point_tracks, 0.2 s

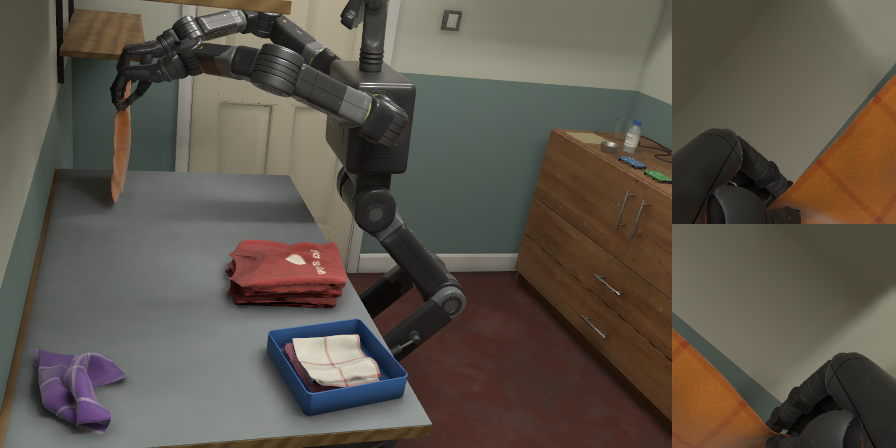R -580 -395 1965, -46 87 20, -79 -29 -54, 0, tips 15 42 125, 23 51 126, 3 48 126, -12 47 121, -28 49 109. L -531 -297 1765, -50 83 24, 87 47 16, 0, tips 14 -44 125, 23 -54 127, 4 -51 126, -12 -47 121, -27 -49 109. Base. Camera 784, 13 -91 -40
0: (143.0, 40.9, 1.940)
1: (129.1, 82.1, 1.970)
2: (122.2, 79.2, 1.959)
3: (0.015, 0.042, 0.125)
4: (0.023, 0.051, 0.126)
5: (0.003, 0.048, 0.126)
6: (-0.012, 0.047, 0.121)
7: (-0.028, 0.049, 0.109)
10: (142.6, 61.1, 1.736)
11: (125.4, 105.9, 1.766)
12: (118.1, 101.9, 1.763)
13: (0.014, -0.044, 0.125)
14: (0.023, -0.054, 0.127)
15: (0.004, -0.051, 0.126)
16: (-0.012, -0.047, 0.121)
17: (-0.027, -0.049, 0.109)
base: (0.000, 0.000, 0.000)

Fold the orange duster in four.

0: (142.7, 40.2, 1.946)
1: (128.8, 81.2, 1.976)
2: (121.9, 78.3, 1.965)
3: (0.018, 0.064, 0.116)
4: (0.020, 0.038, 0.120)
5: (0.004, 0.042, 0.122)
7: (-0.027, 0.050, 0.109)
10: (142.2, 60.5, 1.743)
11: (125.1, 105.2, 1.772)
12: (117.8, 101.2, 1.769)
13: (0.017, -0.065, 0.116)
14: (0.020, -0.039, 0.121)
15: (0.005, -0.045, 0.122)
